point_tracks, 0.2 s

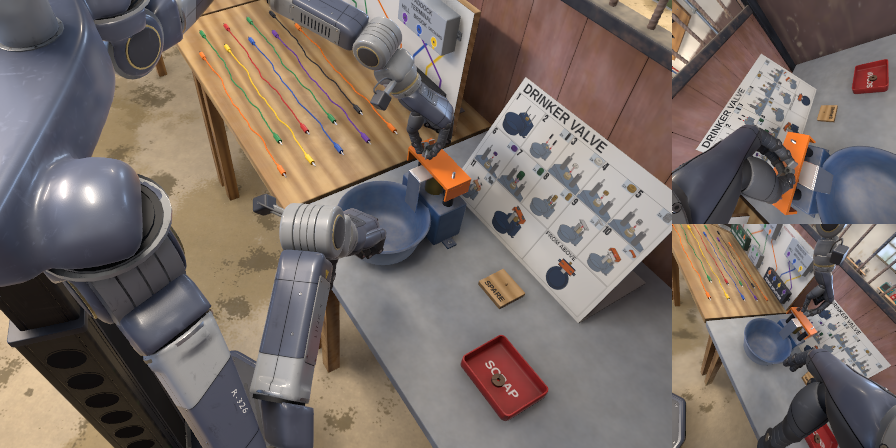R 19 57 913, 0 63 78, 52 -66 54, 96, tips 16 -12 123, 24 105 124, 6 106 126, -10 40 66, -21 40 59. L 177 -146 1085, 0 63 78, -97 -19 15, 4, tips 15 -36 124, 25 -56 126, 6 -53 125, -10 -42 56, -22 -42 51. Base. Camera 978, -1 -63 -78
0: (347.3, 210.5, 0.820)
1: (327.7, 283.1, 0.882)
2: (363.6, 234.0, 0.945)
3: (0.016, -0.012, 0.123)
4: (0.024, 0.105, 0.124)
5: (0.006, 0.106, 0.126)
6: (-0.010, 0.040, 0.066)
7: (-0.021, 0.040, 0.059)
10: (434.1, 99.2, 0.991)
11: (419.3, 147.3, 1.086)
12: (431.2, 149.3, 1.083)
13: (0.015, -0.036, 0.124)
14: (0.025, -0.056, 0.126)
15: (0.006, -0.053, 0.125)
16: (-0.010, -0.042, 0.056)
17: (-0.022, -0.042, 0.051)
base: (0.000, 0.000, 0.000)

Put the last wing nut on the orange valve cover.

0: (347.4, 210.7, 0.820)
1: (327.8, 283.2, 0.882)
2: (363.7, 234.1, 0.944)
3: (0.015, -0.012, 0.124)
6: (-0.010, 0.040, 0.065)
10: (456.0, 106.5, 0.976)
11: (440.6, 154.8, 1.071)
12: (451.0, 156.7, 1.068)
13: (0.017, -0.051, 0.118)
14: (0.022, -0.046, 0.122)
15: (0.005, -0.047, 0.122)
16: (-0.010, -0.042, 0.057)
17: (-0.021, -0.041, 0.051)
base: (0.000, 0.000, -0.001)
